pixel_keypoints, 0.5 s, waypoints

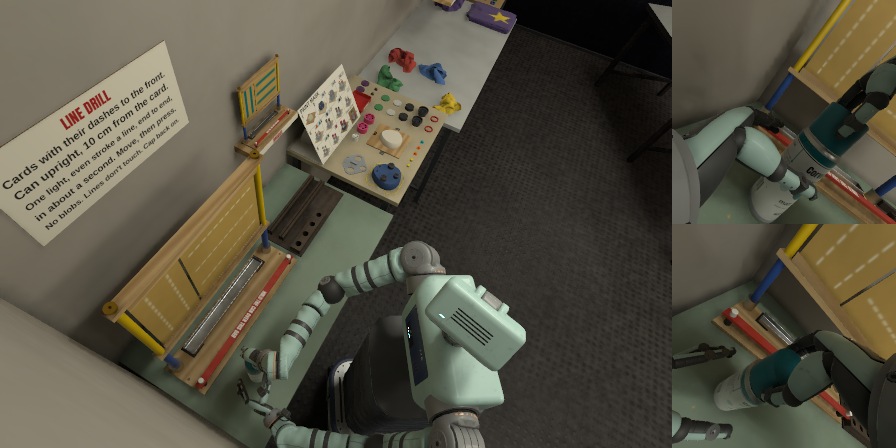R -268 451 1221, -10 53 84, -82 -52 23, 50, tips 14 10 105, 17 72 106, 3 72 105. L -268 522 1251, -13 -78 61, 99 -5 15, 81, tips 12 10 103, 18 -89 104, 4 -89 106. Base. Camera 1481, 10 -54 -84

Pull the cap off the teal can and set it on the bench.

R414690501427701511409706490t500533491i500478497m501487498 L419790500t500500500i500500500m500500500 B500500500
